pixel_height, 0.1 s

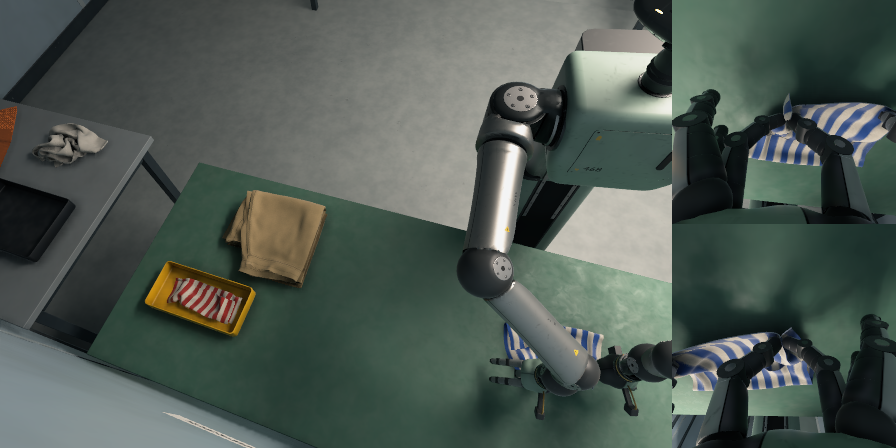R 382 1237 187, 3 99 16, -99 0 17, 0, tips 0 -11 145, 23 88 140, 0 6 147, -23 89 140. L 540 1223 179, -5 100 3, -100 -5 5, 0, tips 0 13 145, 23 -78 145, 0 -5 145, -23 -77 146. Base. Camera 1280, -9 88 47, 100 10 0

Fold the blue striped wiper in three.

R528371052488501500500t500515493i500494503m500478488r500496502 L594376056500500500499t500488495i500500500m500515493 B500500500
